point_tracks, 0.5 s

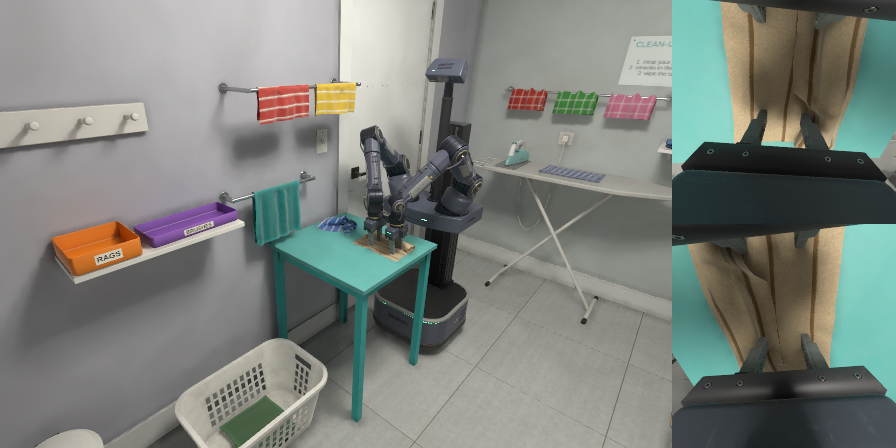R 184 79 1768, 5 89 46, -70 36 -62, 48. L 270 112 1695, 5 89 46, 70 -36 62, 48. Base. Camera 796, 1 -92 -40
0: (374.2, 217.0, 1.713)
1: (378.8, 237.1, 1.789)
2: (369.6, 242.7, 1.747)
10: (395.8, 224.3, 1.640)
11: (399.6, 245.1, 1.716)
12: (390.6, 251.1, 1.674)
base: (0.000, 0.000, 0.000)

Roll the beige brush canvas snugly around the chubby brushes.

0: (373.6, 217.4, 1.711)
1: (379.0, 237.2, 1.790)
2: (367.8, 243.8, 1.739)
10: (395.3, 224.9, 1.636)
11: (399.9, 245.2, 1.716)
12: (388.9, 252.3, 1.666)
